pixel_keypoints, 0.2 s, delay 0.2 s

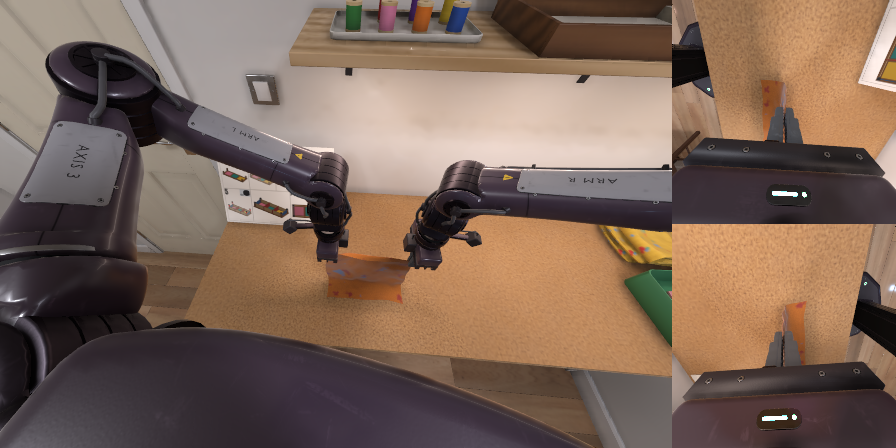R 205 100 600, -1 56 83, -8 82 -56, 2. L -15 85 612, 0 56 83, 9 -82 56, 2. Base. Camera 730, 0 -59 -81

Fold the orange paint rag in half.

R586510584572539568572546577 L492501581494531566493536574 B500500500
